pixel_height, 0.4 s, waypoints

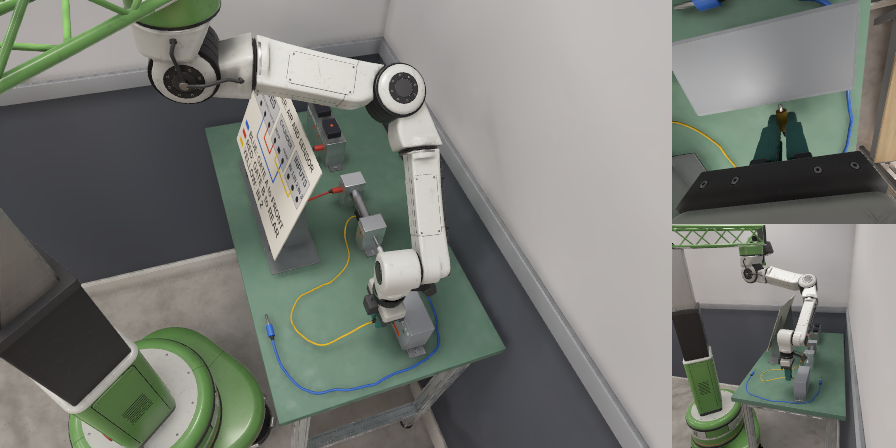R 176 984 439, 1 100 1, 32 0 -95, 12. Base. Camera 1051, 6 81 58, 100 -8 0

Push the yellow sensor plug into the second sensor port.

R380316068500500500488 B500500499
